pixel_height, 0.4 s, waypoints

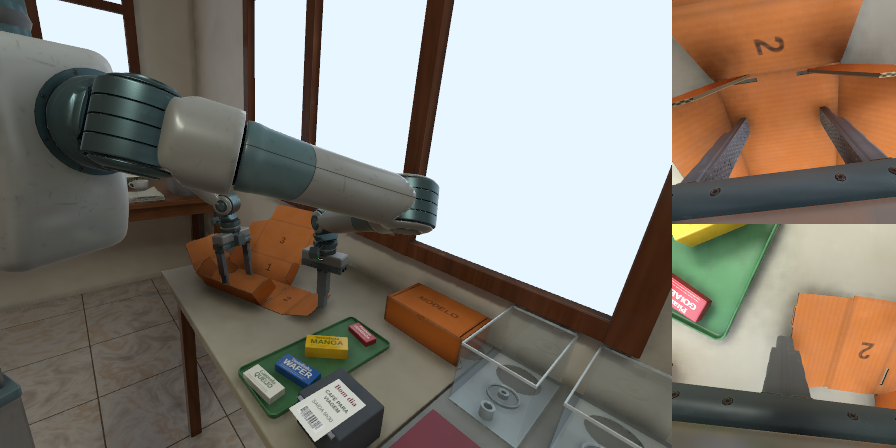R -2 522 842, 2 100 0, -89 2 46, 0. L -301 539 997, 14 99 -7, 46 0 89, 100. Base. Camera 556, 2 31 95, 100 -7 0

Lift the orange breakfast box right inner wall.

R313287073501500502500 L237280003499500499500 B500500500
